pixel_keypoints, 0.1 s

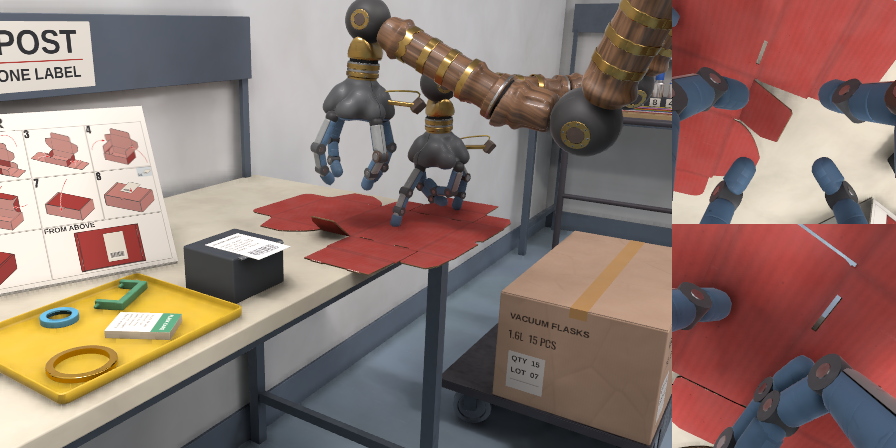R 226 -31 1483, 3 94 34, -75 24 -61, 174, tips 0 -66 177, -25 0 112, -4 128 169, 17 0 147. L 31 -95 1266, -9 95 30, 53 30 -79, 80, tips 0 50 179, 50 0 179, 0 -50 179, -50 0 179. Base. Camera 1264, 0 -96 -29

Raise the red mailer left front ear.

R599407500626468498573501507t500500500i500500501m499487507r504500495 L528331477534438488500409484t500501500i500500500m500500500r500500500 B500500500
